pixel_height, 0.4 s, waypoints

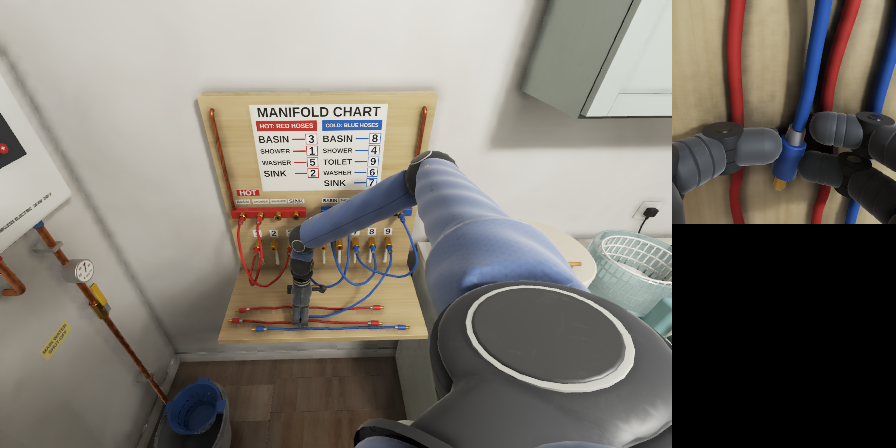R -129 962 717, -7 100 -1, 1 -1 -100, 13, tips 0 -13 157, 15 25 156, -15 20 159. Base. Head -48 37. Camera 968, 0 60 80, 100 0 0

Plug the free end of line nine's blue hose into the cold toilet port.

R301313006501500501517t500485502i500499504m500505501 B500500500
